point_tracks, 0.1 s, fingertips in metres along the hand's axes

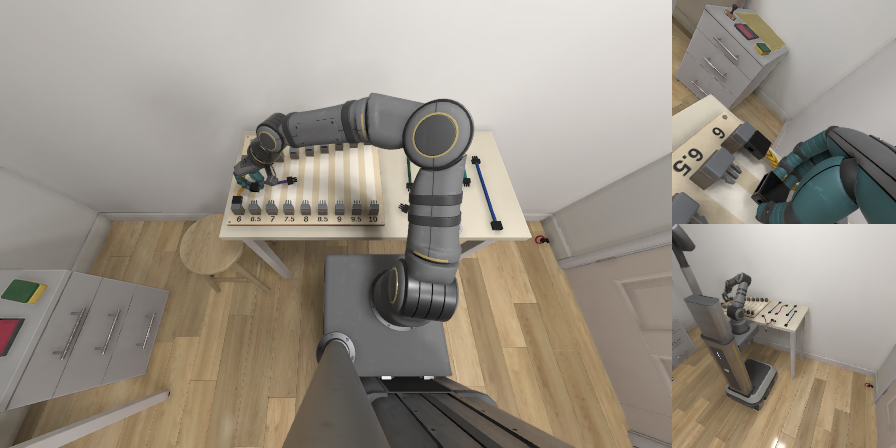R -232 -108 636, -1 42 91, -100 -9 4, 21, tips 13 22 105, 18 56 105, 4 56 105. Base. Head 0 66. Camera 1415, 0 -41 -91
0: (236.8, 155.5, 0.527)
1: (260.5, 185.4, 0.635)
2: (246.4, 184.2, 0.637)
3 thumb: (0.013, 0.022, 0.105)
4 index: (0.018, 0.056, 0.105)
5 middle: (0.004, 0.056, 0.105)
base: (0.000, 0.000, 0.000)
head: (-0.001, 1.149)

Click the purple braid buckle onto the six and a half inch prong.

0: (237.5, 165.2, 0.546)
1: (257.6, 192.0, 0.655)
2: (248.8, 192.0, 0.655)
3 thumb: (0.014, 0.041, 0.099)
4 index: (0.017, 0.044, 0.102)
5 middle: (0.004, 0.049, 0.103)
